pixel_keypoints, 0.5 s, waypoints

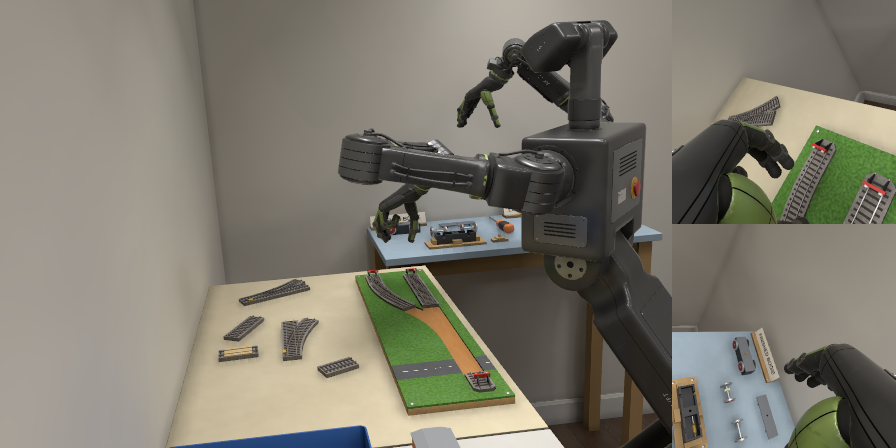R 416 -293 1885, 6 97 24, -77 -11 62, 96, tips 15 -12 123, 21 106 124, 4 106 125, -13 107 122, -28 104 102. L 153 30 1568, 7 97 24, 91 4 -42, 46, tips 15 -17 124, 24 -77 126, 6 -77 125, -10 -40 66, -22 -39 60. Base. Camera 572, -7 -97 -25

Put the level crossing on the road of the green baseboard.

R639286497658348497622348497 L558446497575519497547517499t500500500i500501500m500501500r500500499l501501500 B500501500
